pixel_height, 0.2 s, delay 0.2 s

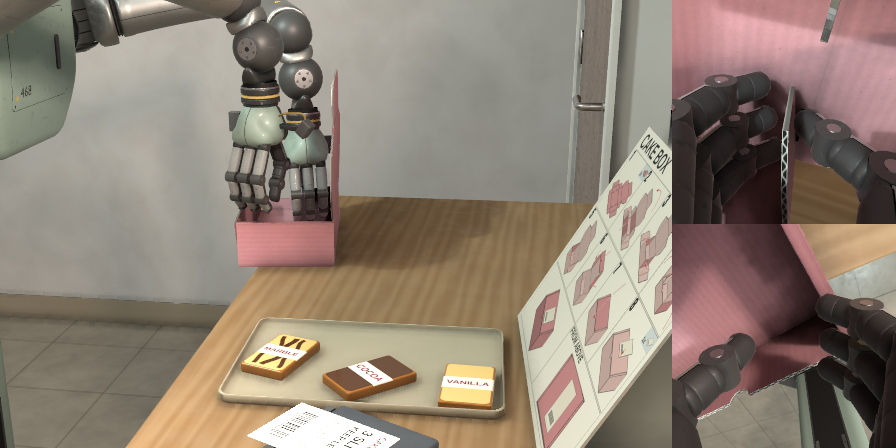R -119 404 1427, 1 100 -1, -49 -1 -87, 40, tips 0 -28 145, 23 28 147, 0 30 147, -23 29 147. L -54 480 1597, 5 99 -10, -7 10 99, 10, tips 0 15 144, 23 -17 146, 0 -12 147, -23 -5 144. Base. Camera 508, 0 30 95, 100 2 0

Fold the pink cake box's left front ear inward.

R265195105500536500502t500497500i500501500m500499499r500500500 L308192061500500500519t500510501i500494501m500491500r500486503 B500500500
